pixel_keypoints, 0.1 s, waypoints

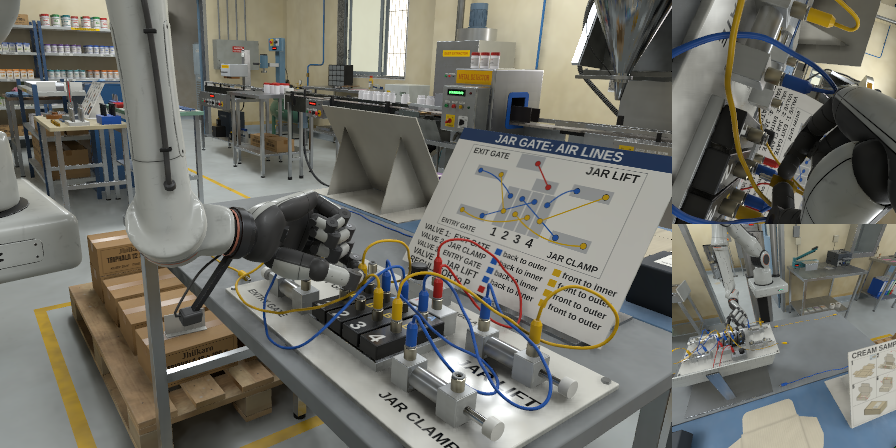R 43 72 767, 93 36 7, 5 -32 95, 0, tips 23 52 155, 26 78 158, 9 64 89, -14 62 79, -31 60 72. Base. Camera 390, 2 -96 -29

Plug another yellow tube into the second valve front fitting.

R451536489530581498528571504t502513494i503487493m500500500r500500500l500501500 B500500500
